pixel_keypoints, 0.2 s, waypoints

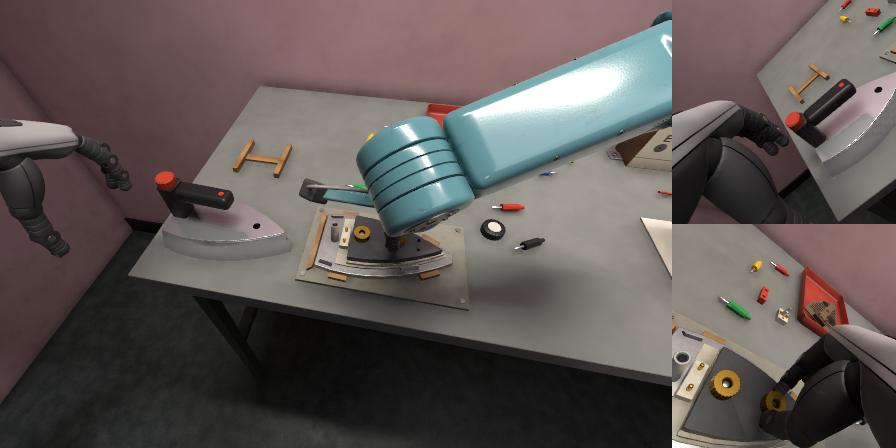R 87 16 447, -2 64 77, 46 -67 57, 8, tips 15 31 124, 16 62 125, 7 44 63. L -279 -16 358, 0 63 77, -19 76 -62, 84, tips 15 3 124, 24 -96 125, 7 -97 125. Base. Camera 1204, 0 -63 -77

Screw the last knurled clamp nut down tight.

R576419498554520510565511490t505514496i502485495m500501499 L168334498218535495283430502t500501500i500500500m500500500 B500500500
